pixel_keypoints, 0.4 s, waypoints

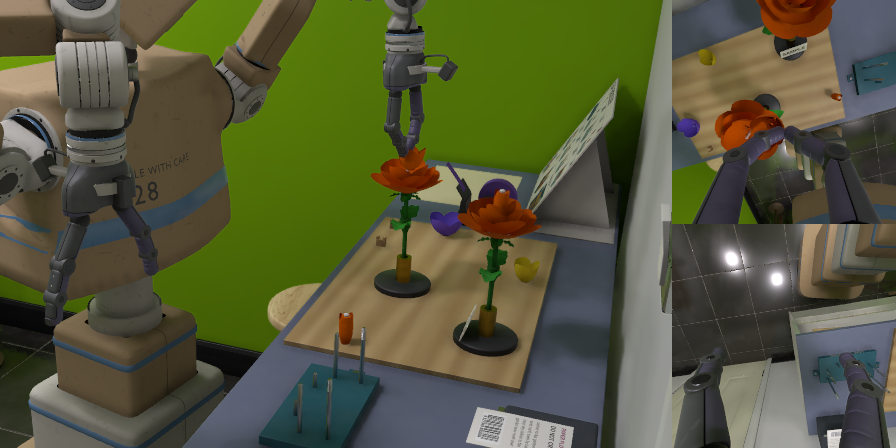R -255 69 939, -4 93 36, 50 -30 81, 126, tips 0 -74 146, 0 74 147. L 109 -122 1334, 3 94 33, -56 29 -78, 0, tips 0 8 145, 0 -6 146. Base. Camera 651, 4 -93 -36

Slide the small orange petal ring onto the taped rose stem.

R264438500220629500315558500t500500500i500500500 L566267509564382509571377511t500494497i500511495 B500500500
